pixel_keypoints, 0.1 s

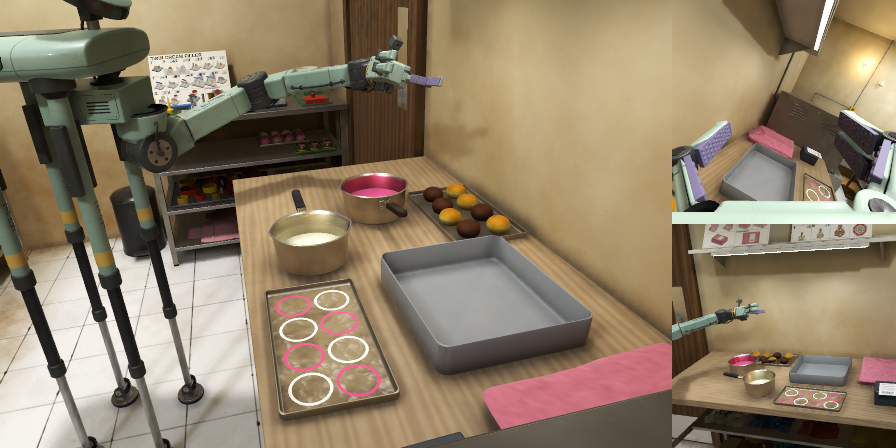R 175 -326 1060, 44 25 -86, -86 -18 -49, 120. Base. Camera 556, -5 -90 -43

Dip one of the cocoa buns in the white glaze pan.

R571290513628307543597263517
